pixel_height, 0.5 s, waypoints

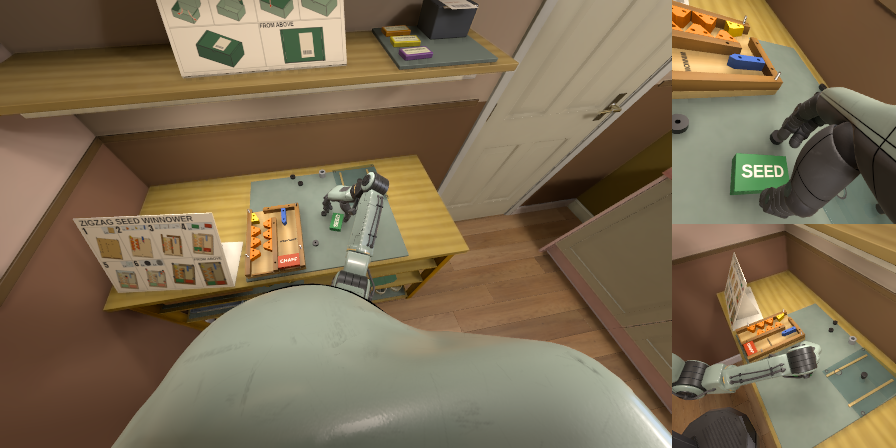R 4 760 551, -6 100 -5, -78 -2 63, 68, tips 19 12 148, 30 99 150, 8 100 150, -13 48 80. Base. Head -20 57. Camera 830, 0 84 55, 100 0 0

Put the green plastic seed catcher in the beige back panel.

R336212071507450495499t500500500i500499500r500500500 B500500499
